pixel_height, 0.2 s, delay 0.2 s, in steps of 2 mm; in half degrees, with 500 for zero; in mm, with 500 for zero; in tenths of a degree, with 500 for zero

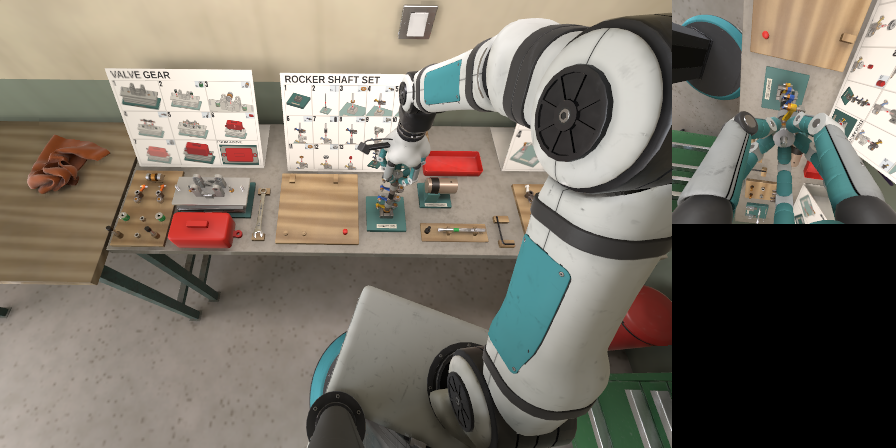R 156 661 462, -1 100 0, 69 1 73, 23, tips 0 -19 147, 17 -6 147, 11 16 147, -11 16 147, -18 -6 147. Base. Camera 1705, 0 90 44, 100 0 0

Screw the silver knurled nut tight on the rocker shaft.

R397173522500595500485t500504499i496503498m496496498r501495498l505501498 B500500500
